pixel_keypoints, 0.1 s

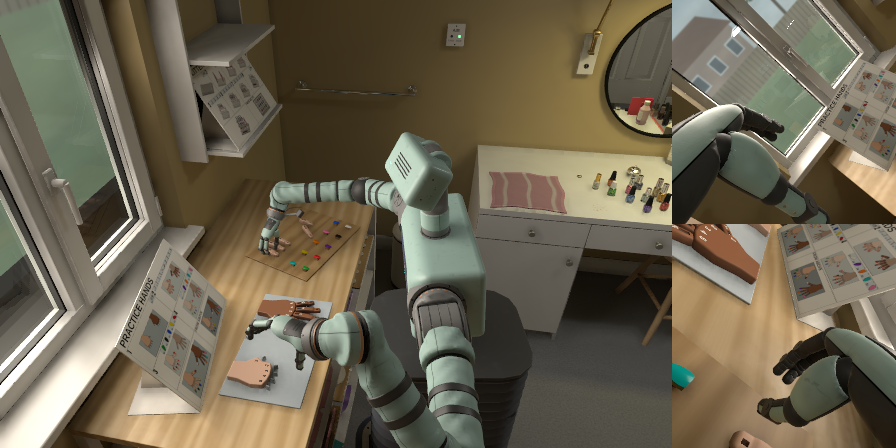R -227 91 1759, 3 82 57, -59 47 -65, 27, tips 13 19 105, 18 59 105, 3 59 105. L -104 218 876, -35 64 69, 82 56 -11, 81, tips 13 10 103, 18 -89 104, 3 -90 105. Base. Camera 1930, -3 -82 -58

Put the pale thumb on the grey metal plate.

R430489518439525518431535518t500500500i500500500m500500500 L460631500t500500500i500500500
